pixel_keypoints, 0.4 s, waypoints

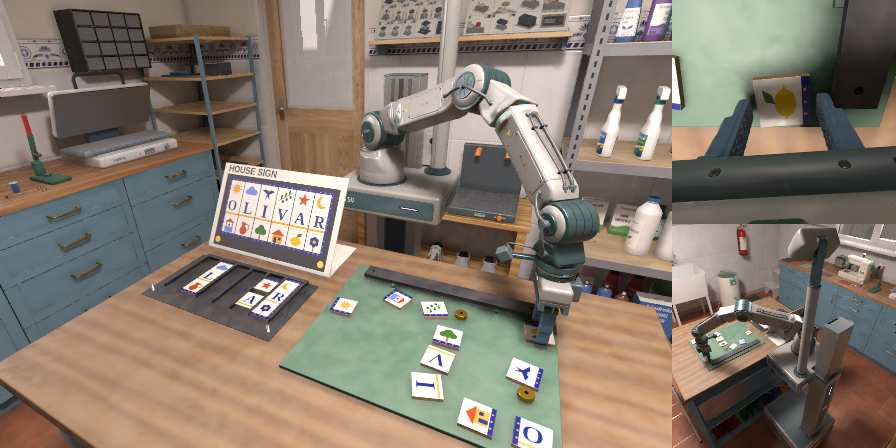R 398 198 709, 4 90 43, 37 -41 83, 57. Base. Camera 531, -3 -90 -43

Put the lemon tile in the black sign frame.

R714582507703678507699639506 B500500500
